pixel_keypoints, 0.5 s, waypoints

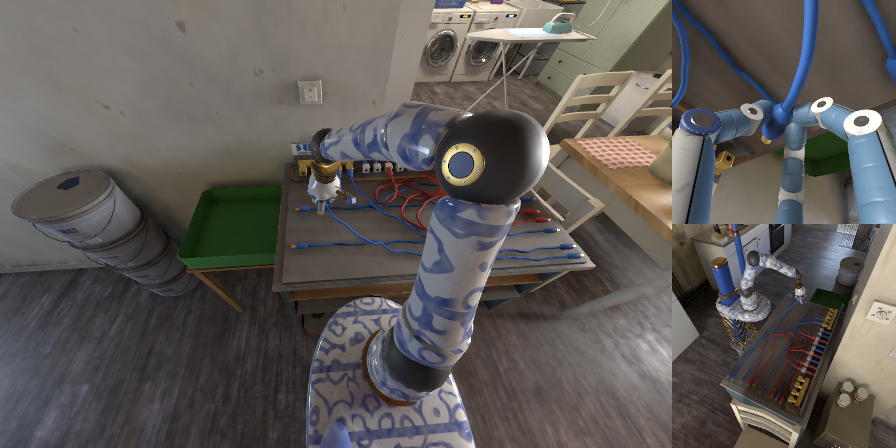R -43 -66 716, -10 41 91, -91 33 -25, 12, tips 0 -17 145, 12 8 142, 3 10 139. Base. Head -4 53. Camera 652, 0 -60 -80

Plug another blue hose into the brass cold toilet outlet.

R489413623498445604481445612t500540468i462477460m527473460 B500500500
